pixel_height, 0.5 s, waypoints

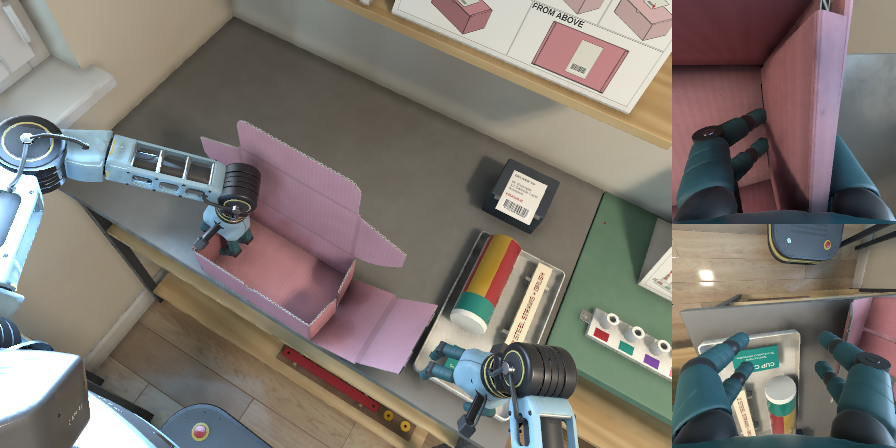R 234 815 160, -20 97 13, -82 -24 52, 71, tips 18 -44 131, 19 43 131, -19 44 131, -19 -44 131. L -192 915 464, -30 95 6, -78 -29 55, 5, tips 19 -3 129, 19 -24 130, -19 -24 129, -19 -2 128. Base. Camera 940, 5 88 48, 100 -5 0

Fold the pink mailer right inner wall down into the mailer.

R438381075496500495500t500500500i500500500m500500500r500500500 L219236025500500501495t500491495i500512497m500510498r500489493 B500500500
